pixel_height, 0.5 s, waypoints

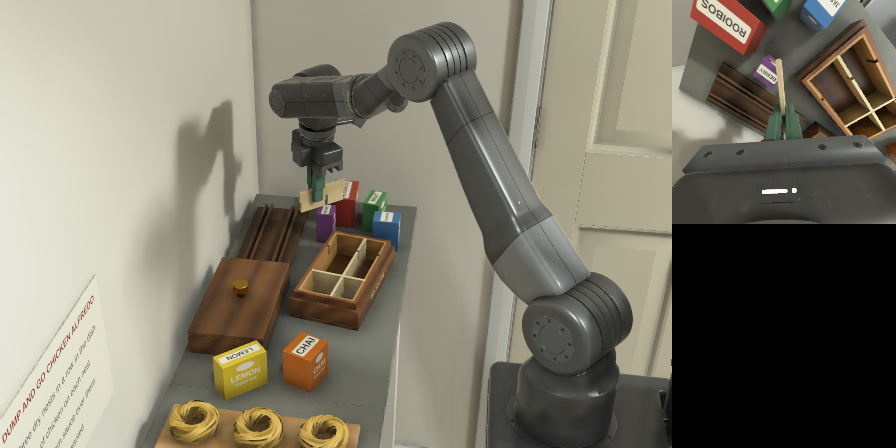R -36 921 1613, -3 100 2, 55 4 -83, 4. Base. Camera 1051, 0 52 85, 100 0 0

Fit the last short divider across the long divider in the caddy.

R334207128497568500496 B500500500
